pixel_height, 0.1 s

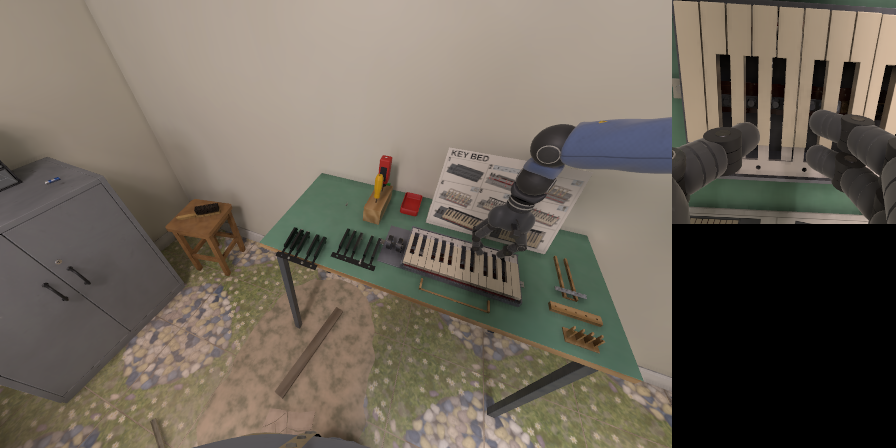R 490 613 523, 0 100 0, -91 0 41, 38, tips 0 -31 177, 15 29 178, -15 29 178. Base. Camera 704, -1 69 73, 100 1 0

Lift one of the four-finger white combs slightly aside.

R489250084500500500501t500500499i500500500m500500500 B500500500
